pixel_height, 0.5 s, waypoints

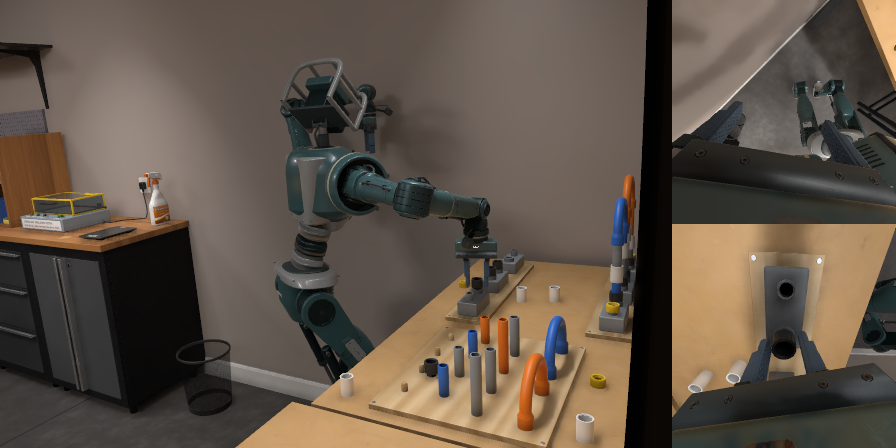R 358 515 1511, -1 100 0, -96 -1 28, 39. L 116 174 2141, 0 100 -1, 7 -1 -100, 110. Base. Camera 585, -2 21 98, 100 8 0

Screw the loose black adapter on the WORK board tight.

R476280073500426500500 B500500500
